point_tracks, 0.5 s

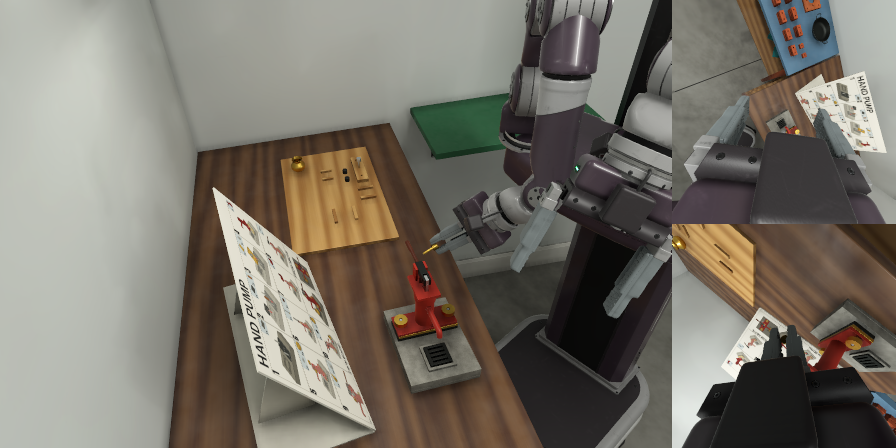R 201 36 967, -61 40 68, 53 85 -3, 12. L 243 58 532, -35 86 38, -89 -43 16, 94. Base. Camera 815, -8 -75 -66
0: (491.9, 215.9, 0.885)
1: (435.8, 234.8, 0.967)
2: (444.7, 248.9, 0.966)
10: (631.6, 176.8, 0.487)
11: (514.9, 254.4, 0.541)
12: (619.1, 303.5, 0.523)
base: (0.000, 0.000, 0.000)

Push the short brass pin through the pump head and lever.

0: (527.4, 247.5, 0.811)
1: (461.2, 265.9, 0.886)
2: (464.7, 277.0, 0.879)
10: (632.4, 177.3, 0.486)
11: (515.5, 254.9, 0.541)
12: (619.8, 304.1, 0.523)
